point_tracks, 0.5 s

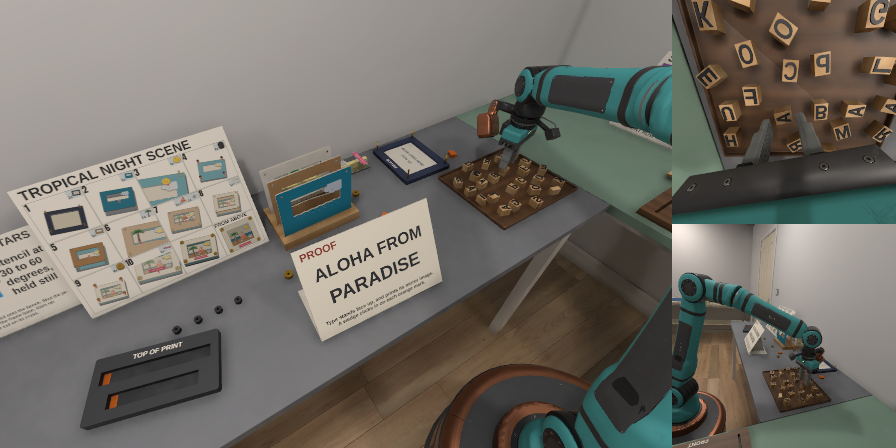R 502 -183 935, 6 68 73, -75 51 -42, 33. Base. Camera 632, -6 -68 -73
0: (521.6, 123.1, 0.848)
1: (511.1, 156.5, 0.947)
2: (501.6, 164.4, 0.924)
base: (0.000, 0.000, 0.000)

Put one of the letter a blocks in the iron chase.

0: (520.0, 128.1, 0.859)
1: (509.7, 160.7, 0.957)
2: (500.2, 168.5, 0.935)
